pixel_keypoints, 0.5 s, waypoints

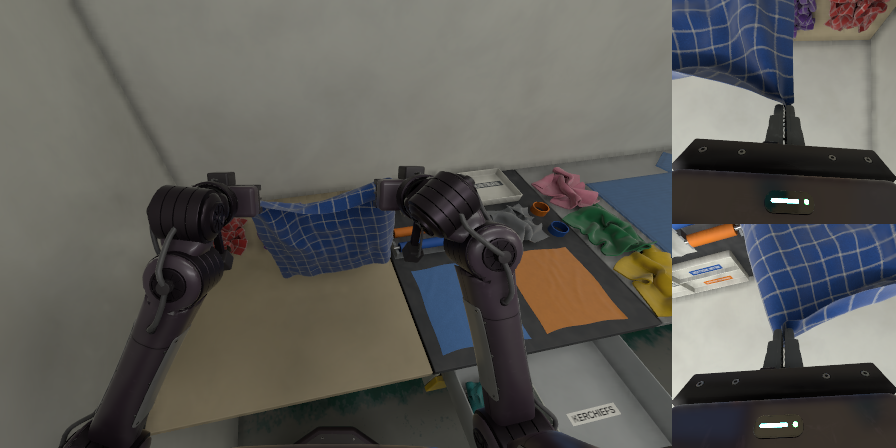R 110 -72 553, -12 -23 97, -99 2 -12, 2. L -181 -60 544, 0 -23 97, -100 1 0, 2. Base. Head 0 49. Camera 1565, 0 -66 -75

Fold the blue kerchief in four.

R573486479562469484548467486 L398449563414439551427442551 B500500500
